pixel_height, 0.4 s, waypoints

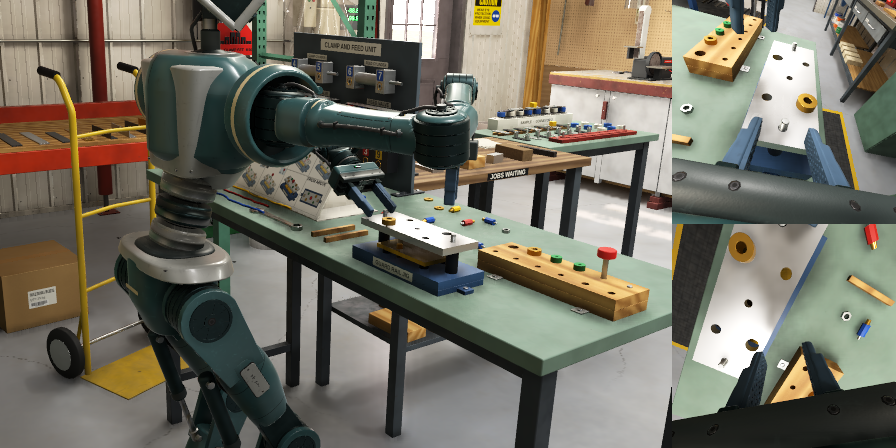R 238 354 1444, 0 100 -1, 24 1 97, 42. L 103 403 1520, 51 48 -71, -81 0 -58, 50. Base. Camera 506, 1 28 96, 100 -3 0

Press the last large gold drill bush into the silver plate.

R502207132499500499500 L379211094502500502500 B500500500
